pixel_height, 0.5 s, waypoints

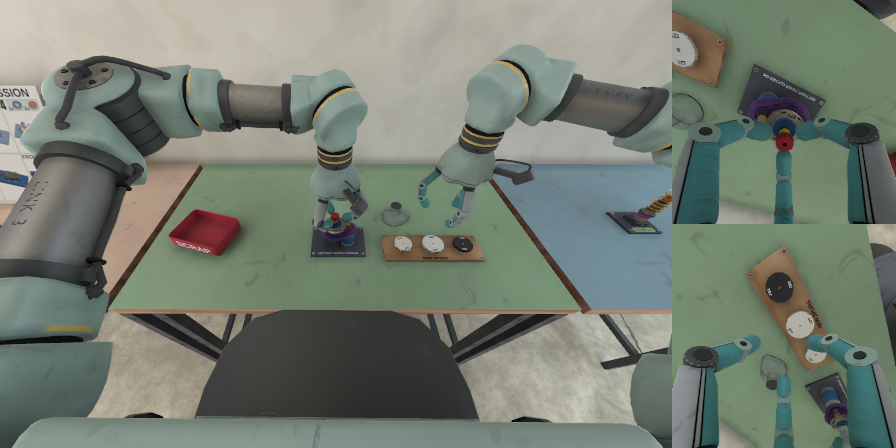R 237 345 351, 0 100 0, -87 0 -50, 61, tips 0 -39 146, 33 19 147, -33 19 147. L -2 369 342, 0 100 0, -56 0 -83, 30, tips 0 23 133, 20 -12 133, -20 -12 133. Base. Head 0 48. Camera 454, 0 75 66, 100 0 0

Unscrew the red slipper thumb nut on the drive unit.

R444207110500500500501t500499501i500500500m499500500 L335218086500499500489t500495500i495503500m505503500 B500500500
